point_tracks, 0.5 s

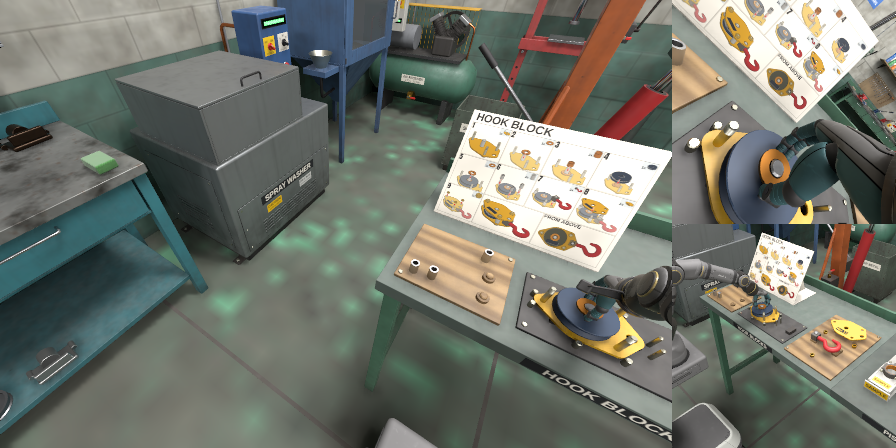R 516 168 573, 0 72 70, 64 -54 55, 41, tips 13 12 104, 21 65 106, 5 65 106. Base. Camera 571, 0 -72 -69
0: (634.1, 270.3, 0.490)
1: (588.2, 316.8, 0.557)
2: (592.7, 295.9, 0.590)
3: (0.013, 0.012, 0.104)
4: (0.021, 0.065, 0.106)
5: (0.005, 0.065, 0.106)
base: (0.000, 0.000, 0.000)

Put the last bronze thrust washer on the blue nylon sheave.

0: (634.0, 270.3, 0.490)
1: (587.6, 319.4, 0.553)
2: (593.0, 293.6, 0.594)
3: (0.013, 0.004, 0.105)
4: (0.021, 0.074, 0.106)
5: (0.005, 0.075, 0.106)
